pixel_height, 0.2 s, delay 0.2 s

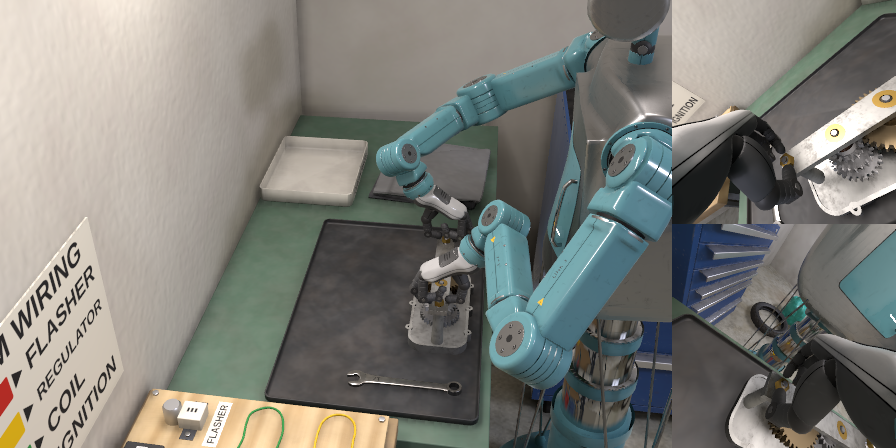R 207 978 1388, 0 100 0, 95 0 -31, 10, tips 17 29 106, 17 65 108, 6 43 74. L 169 977 1180, 1 100 1, 100 -1 -5, 10, tips 17 -29 106, 18 -65 108, 7 -43 74. Base. Camera 1089, -1 56 83, 100 3 0

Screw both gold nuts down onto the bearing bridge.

R445241110500501500496t500504500i500496500m500500500 L438304110499501500496t500496500i500503500m500500500 B500500500
